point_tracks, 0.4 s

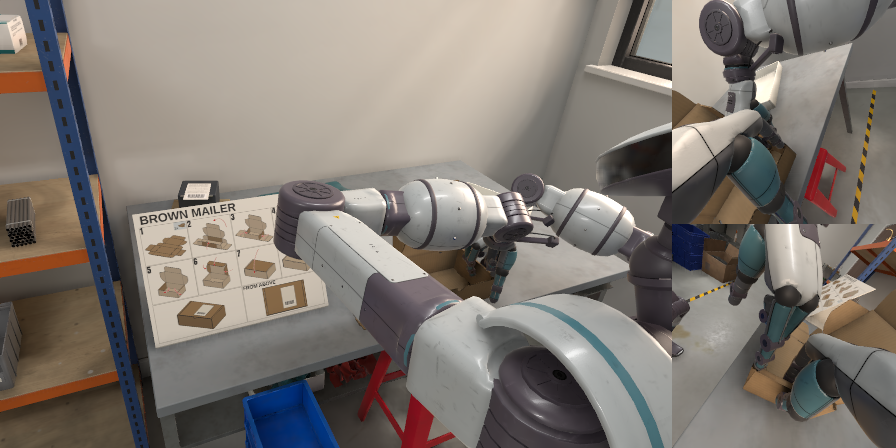R 391 126 1311, -6 86 50, -94 11 -31, 0, tips 22 48 152, 24 74 154, 9 56 78. L 395 142 1189, -8 90 43, -26 40 -88, 78, tips 21 14 152, 26 -116 157, 8 -54 93. Base. Camera 800, 6 -86 -51
0: (486.2, 231.5, 1.251)
1: (479.7, 268.0, 1.314)
2: (473.5, 269.0, 1.308)
3: (0.022, 0.048, 0.152)
4: (0.024, 0.074, 0.154)
5: (0.009, 0.056, 0.078)
10: (504.0, 237.3, 1.137)
11: (493.3, 289.9, 1.146)
12: (492.2, 270.1, 1.232)
13: (0.021, 0.014, 0.152)
14: (0.026, -0.116, 0.157)
15: (0.008, -0.054, 0.093)
base: (0.000, 0.000, 0.000)

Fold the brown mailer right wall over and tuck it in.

0: (485.5, 231.8, 1.254)
1: (479.0, 268.2, 1.317)
2: (472.9, 269.2, 1.311)
3: (0.026, 0.070, 0.144)
4: (0.029, 0.046, 0.142)
10: (504.0, 236.1, 1.138)
11: (493.4, 289.3, 1.142)
12: (492.2, 269.6, 1.233)
14: (0.022, -0.127, 0.154)
